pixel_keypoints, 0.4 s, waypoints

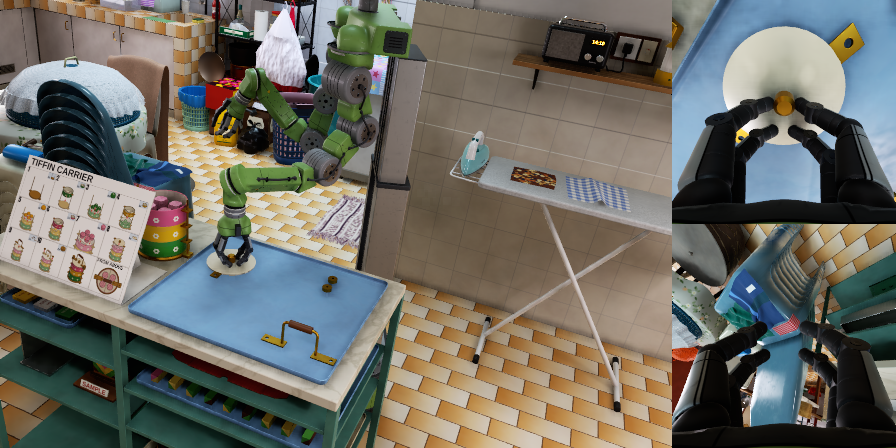R -446 -363 2276, -61 66 44, 36 72 -59, 35, tips 18 -26 147, 18 25 146, -18 25 146, -18 -26 146. L -301 103 1731, -11 88 46, 92 -9 39, 20, tips 18 18 147, 18 -18 146, -18 -14 146, -18 13 146. Base. Camera 1761, 11 -88 -46

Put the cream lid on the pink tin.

R400323500382350501386366498t500500500i500500500m500500500r500500500 L398495499401549497393550501t500483493i500524490m500519491r500480491 B500500500
